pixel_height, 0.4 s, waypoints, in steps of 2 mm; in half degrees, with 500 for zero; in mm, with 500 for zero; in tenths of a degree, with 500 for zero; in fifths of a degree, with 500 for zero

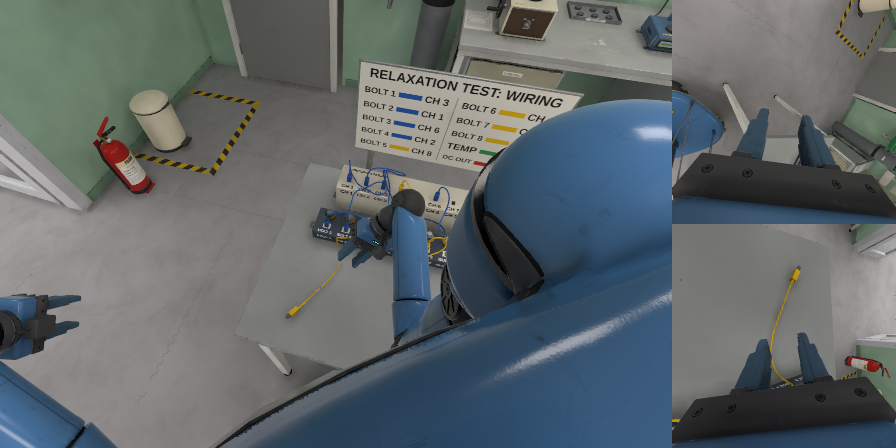R 35 770 393, -57 80 -19, -82 -55 16, 36. L -522 627 202, 2 86 51, 5 -51 86, 40. Base. Head -36 57. Camera 1750, 0 84 54, 100 0 0

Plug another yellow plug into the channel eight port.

R323279467442531488500 L068311562 B500500500 E501500
